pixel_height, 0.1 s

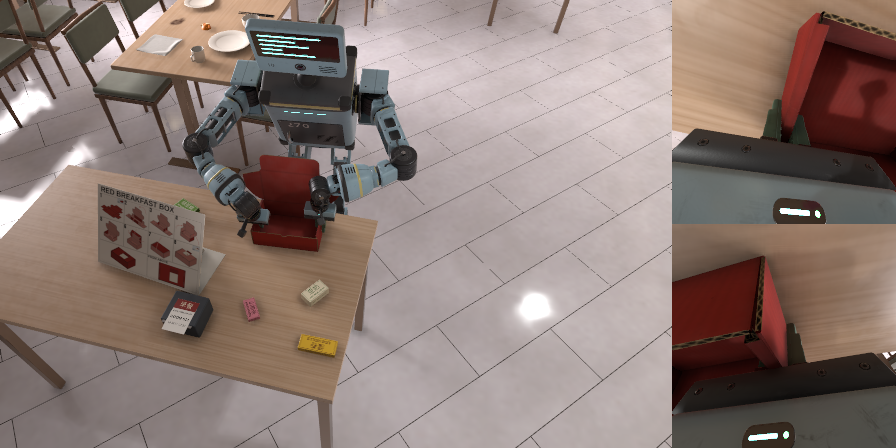R -299 1389 1204, 6 93 37, -99 0 15, 9. L -61 1377 1173, 0 100 -1, -99 0 15, 9. Base. Camera 1410, 0 76 66, 100 0 0

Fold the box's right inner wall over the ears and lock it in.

R258224018502500500491 L321228030501500500499
